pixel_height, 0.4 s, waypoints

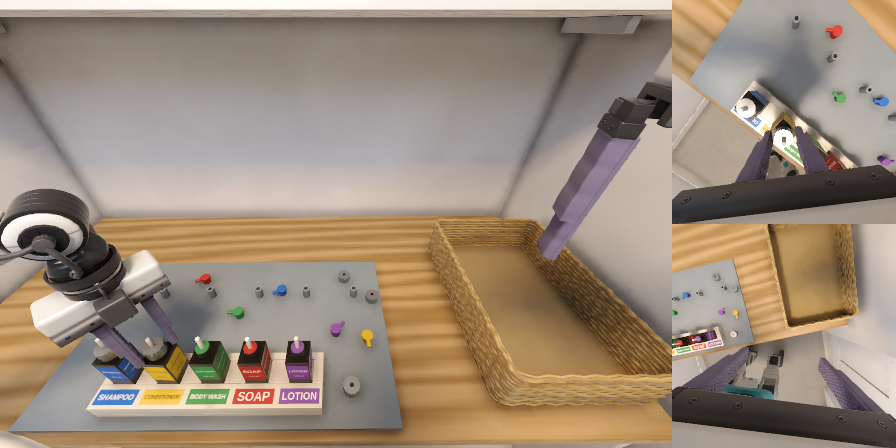R 277 170 169, 0 100 0, 94 0 -34, 128. L -305 427 223, 1 100 1, 66 -1 75, 42. Base. Head 20 37. Camera 563, 0 60 80, 100 0 0

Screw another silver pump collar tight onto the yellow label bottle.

R639260392 L153346136499406501500 B500500500
